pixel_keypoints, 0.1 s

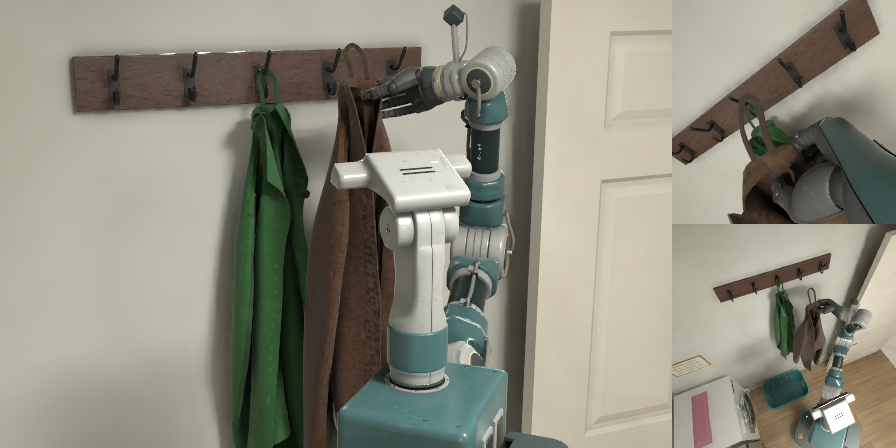R 49 -218 1525, -96 28 6, 0 -21 98, 13, tips 15 43 121, 20 68 125, 4 73 125, -13 81 121, -28 82 109. Camera 1942, -1 -97 -24

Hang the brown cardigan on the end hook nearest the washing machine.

R567278487499309491499308483t504521490i500492498m500490497r500497500l500500500
